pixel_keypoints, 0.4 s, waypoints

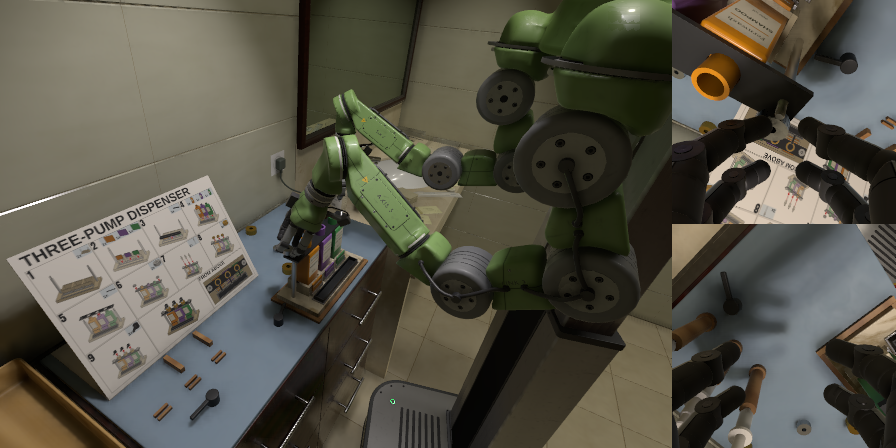R 14 -108 1067, -8 85 52, 39 51 -77, 60, tips 18 -38 146, 18 38 146, -18 38 146, -18 -38 147. L -109 45 770, -48 66 58, -2 65 -76, 17, tips 18 17 147, 18 -16 147, -18 -18 147, -18 17 147. Base. Camera 650, 8 -85 -52

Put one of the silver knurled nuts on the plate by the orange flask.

R507393500498439503510457496t500500500i500500500m500500500r500499500 L469459495453530495450509497t500500500i500500500m500500500r500500500 B500500500
